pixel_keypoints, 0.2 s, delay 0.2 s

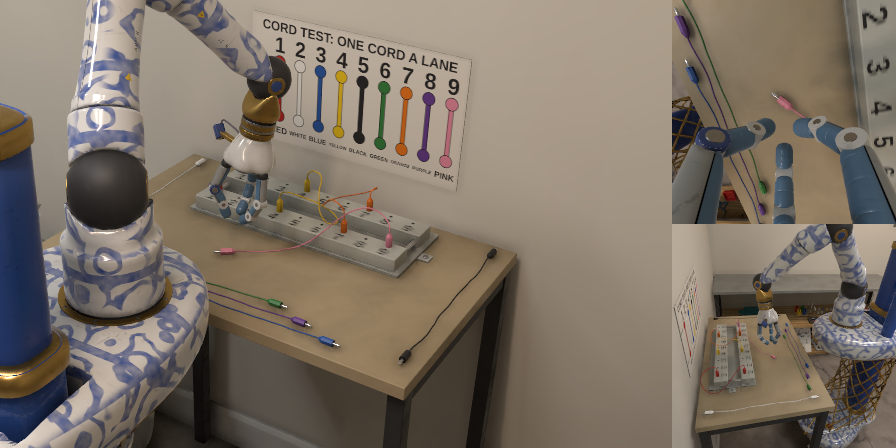R -173 -22 1759, -25 87 43, 94 10 33, 21, tips 0 -18 146, 16 10 146, -16 9 147. Base. Camera 940, 5 -87 -49

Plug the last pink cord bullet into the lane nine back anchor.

R414418510383503510409510510t500500500i501500500m500500500 B500500500
